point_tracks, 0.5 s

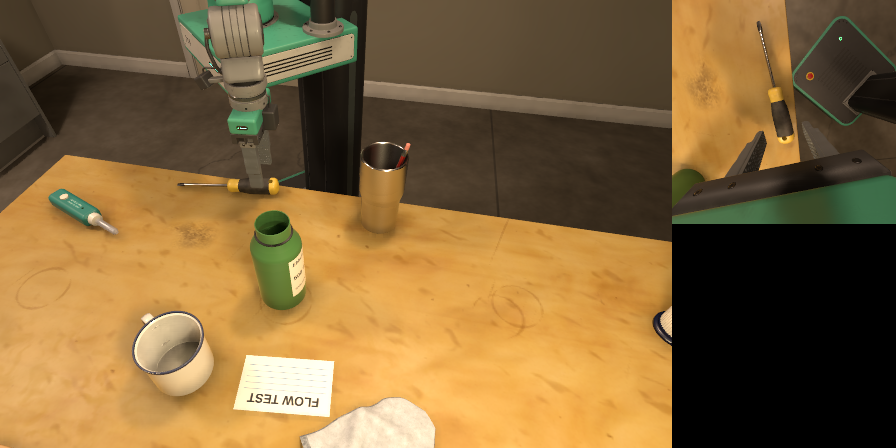R -146 -106 802, 1 70 72, 10 -72 69, 62. Camera 1300, -1 -69 -72
0: (250.4, 114.0, 0.716)
1: (255.0, 182.1, 0.773)
2: (264.6, 155.9, 0.830)

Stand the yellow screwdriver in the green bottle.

0: (253.7, 132.0, 0.742)
1: (257.8, 196.5, 0.800)
2: (266.9, 170.1, 0.856)
